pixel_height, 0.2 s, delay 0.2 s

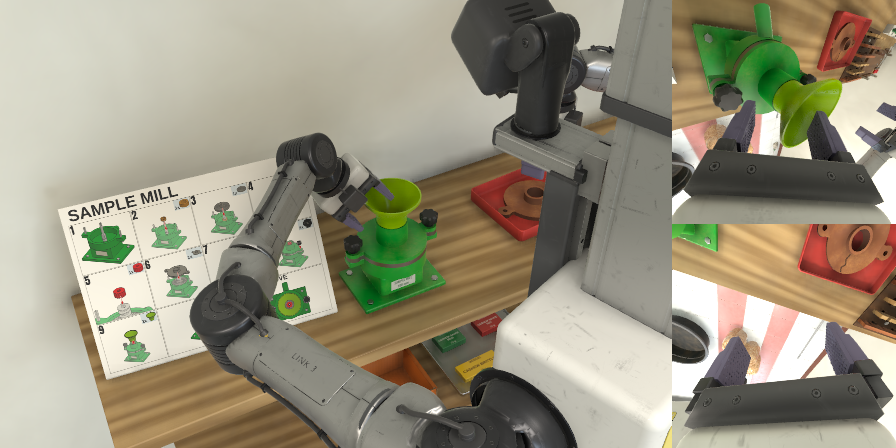R 326 776 1105, 0 100 0, 57 0 82, 94. L 17 829 1048, 56 79 26, 71 -62 34, 65. Base. Camera 1026, -3 64 77, 100 5 0

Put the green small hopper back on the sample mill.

R544154250500500500501 L365203205500500500505 B500500500
